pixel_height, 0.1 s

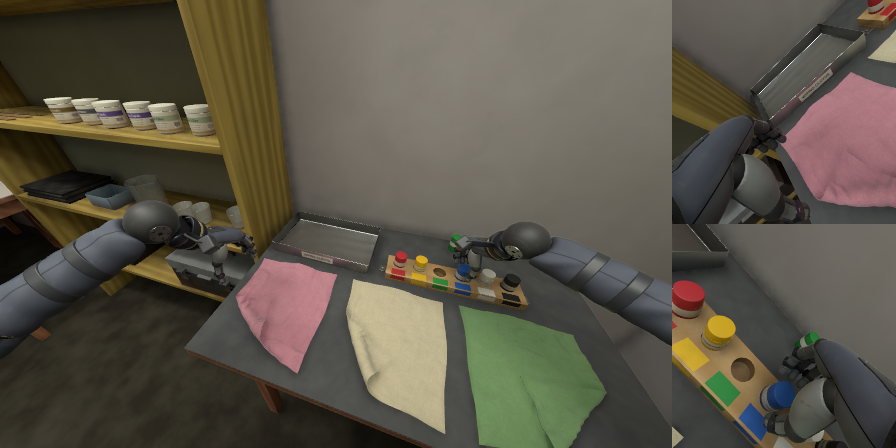R 360 471 439, 2 100 1, 6 -2 100, 51, tips 15 14 125, 22 79 126, 4 80 126, -13 75 122, -28 79 110. L -245 410 394, 0 100 1, -45 1 -89, 79, tips 15 1 125, 21 -94 126, 4 -94 125, -12 -95 122, -28 -95 107. Base. Camera 533, 0 58 81, 100 0 0

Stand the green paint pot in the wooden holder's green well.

R465258090500501501508t500496500i500505499m500504499r500509500l499507500 L237264123500500500499t500500500i500500500m500500500r500500500l500500500 B500500500
